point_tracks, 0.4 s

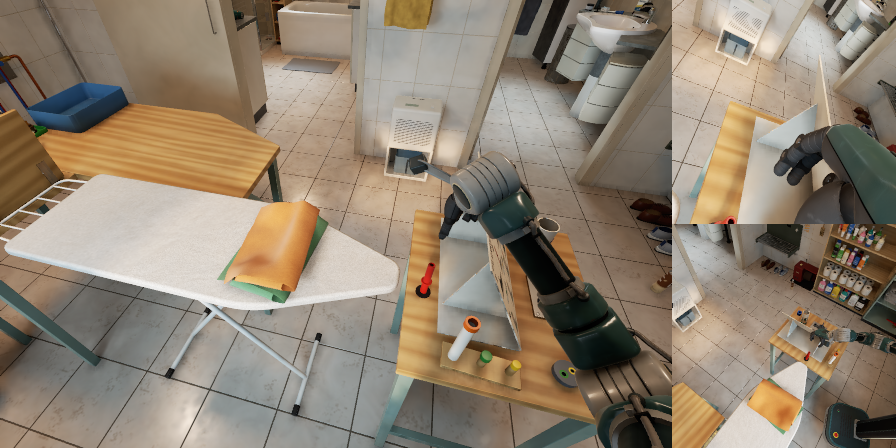R 236 -1 672, -9 66 75, 51 -61 60, 49, tips 15 14 124, 24 78 125, 6 78 125, -10 40 66, -21 39 59. Base. Head -3 45. Camera 747, 0 -71 -70
0: (470.4, 179.1, 0.583)
1: (442.2, 233.0, 0.652)
2: (452.2, 212.8, 0.693)
3: (0.015, 0.014, 0.124)
4: (0.024, 0.078, 0.125)
5: (0.006, 0.078, 0.125)
6: (-0.010, 0.040, 0.066)
7: (-0.021, 0.039, 0.059)
base: (0.000, 0.000, 0.000)
head: (-0.050, 0.779)

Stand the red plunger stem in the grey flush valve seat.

0: (458.6, 182.8, 0.610)
1: (436.8, 236.2, 0.675)
2: (449.2, 218.0, 0.714)
3: (0.015, 0.015, 0.124)
5: (0.006, 0.079, 0.125)
7: (-0.022, 0.039, 0.059)
head: (-0.047, 0.780)
